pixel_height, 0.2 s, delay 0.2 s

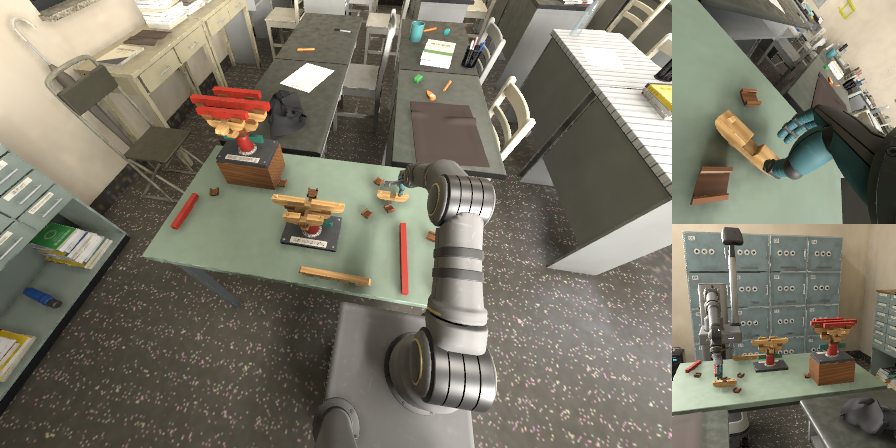R 244 700 613, 1 100 0, 16 -1 99, 36, tips 13 15 104, 17 63 105, 4 64 105. Base. Head 10 57. Camera 763, 0 84 55, 100 0 0

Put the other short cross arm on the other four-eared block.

R399191051500501500501t500500500m500501500
